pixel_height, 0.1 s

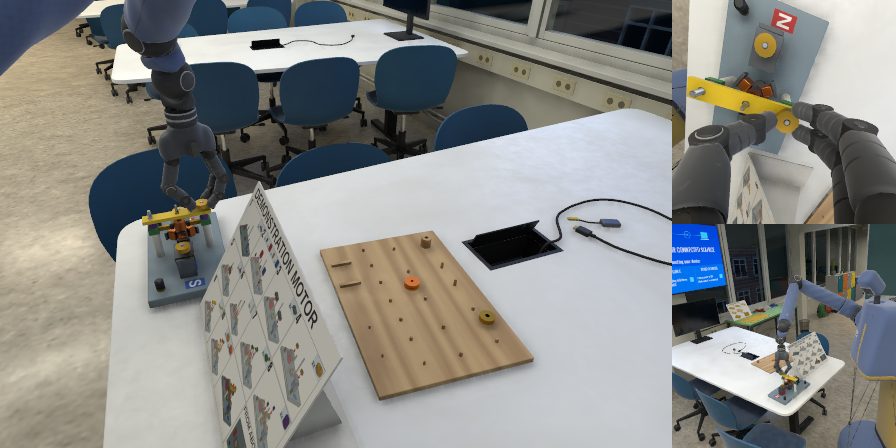R -304 502 843, 0 100 1, 83 0 56, 16, tips 0 -19 176, 15 18 177, -15 21 177. Base. Camera 650, 0 56 83, 100 1 0

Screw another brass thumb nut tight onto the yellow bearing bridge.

R198198148500546500485t500519492i500487495m500484495 B500500500
